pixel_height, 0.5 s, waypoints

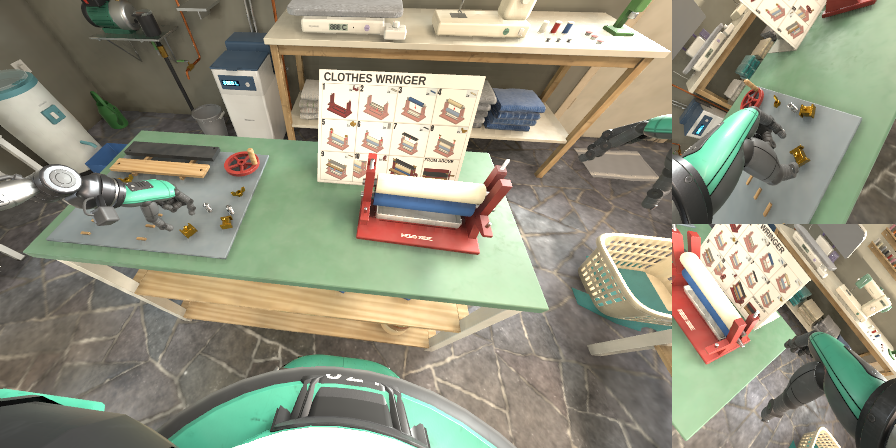R 479 294 303, -1 100 0, -26 0 97, 96, tips 15 -12 123, 21 106 124, 4 106 125, -13 107 122, -28 104 102. L -389 473 352, 0 100 0, -61 0 -79, 27, tips 15 -17 124, 15 -76 125, 6 -44 74, -10 -40 66, -21 -39 59. Base. Head 6 50. Camera 546, -1 82 58, 100 1 0

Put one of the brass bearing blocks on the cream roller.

R617176252t500500500r500500500 L184226038500500501501t500499500i500501500m500500500r500500500l500500500
